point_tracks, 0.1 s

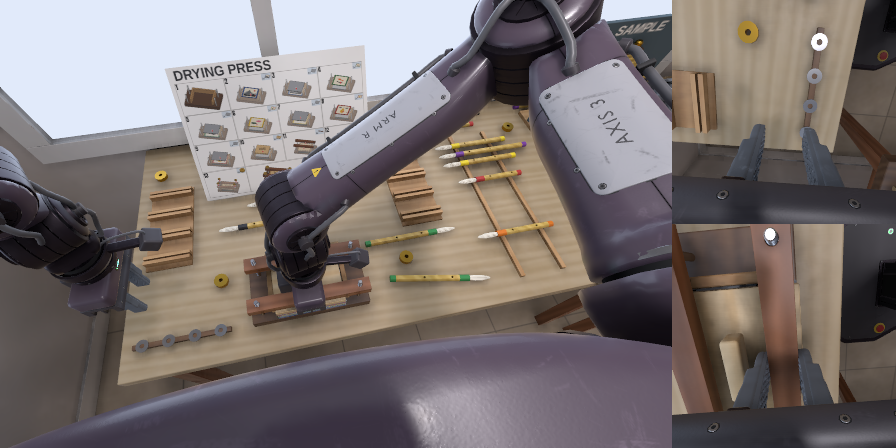R -50 134 618, -1 51 86, 21 84 -50, 25. L -326 115 540, 0 52 86, 20 84 -51, 35. Base. Head -12 59. Camera 1456, 0 -51 -86
0: (303.5, 269.2, 0.515)
1: (306.5, 282.7, 0.629)
2: (310.5, 305.4, 0.607)
10: (91.7, 262.6, 0.437)
11: (136.3, 308.6, 0.526)
12: (139.8, 277.3, 0.554)
base: (0.000, 0.000, 0.000)
head: (-0.202, 1.030)

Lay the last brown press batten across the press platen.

0: (303.6, 269.2, 0.515)
1: (305.9, 279.1, 0.633)
2: (311.2, 309.4, 0.603)
10: (91.8, 262.7, 0.438)
11: (136.3, 308.6, 0.526)
12: (139.8, 277.4, 0.554)
head: (-0.199, 1.027)
